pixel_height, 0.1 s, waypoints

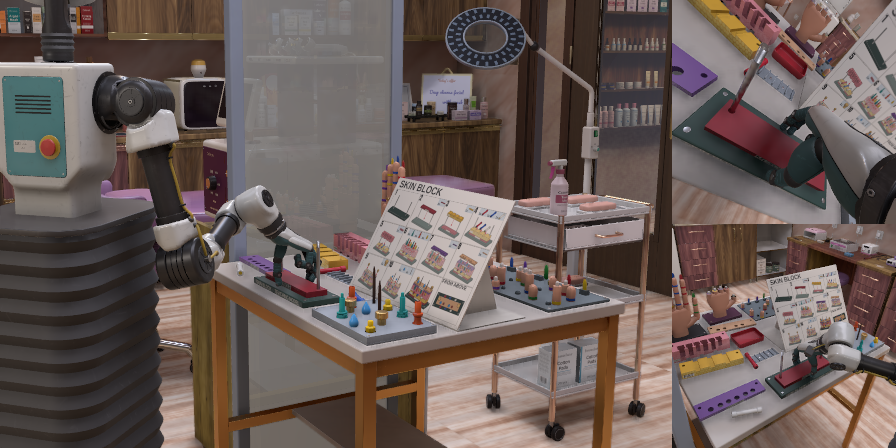R -99 552 2164, 1 100 1, 87 -2 49, 68, tips 15 5 124, 24 87 126, 6 88 125, -10 41 62, -22 40 56. Base. Camera 588, 0 19 98, 100 0 0

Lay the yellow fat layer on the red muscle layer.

R295268059500500500501t501500500i500500500m500500500r500500502l500500501 B500500499
